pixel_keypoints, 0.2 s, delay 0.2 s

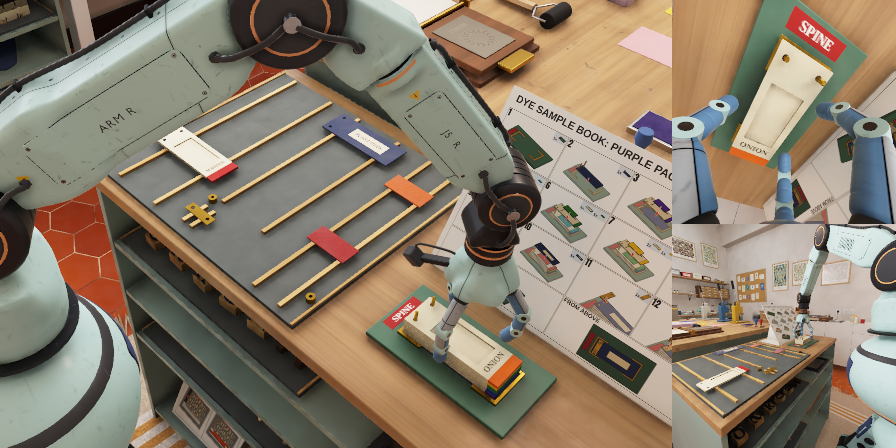R 184 140 1047, -2 72 70, 70 -49 53, 92, tips 0 -65 147, 42 24 147, -42 25 147. Base. Camera 880, 3 -72 -70

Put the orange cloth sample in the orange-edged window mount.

R629516494598633502635586487t500517500i487492500m513492500 B500500500
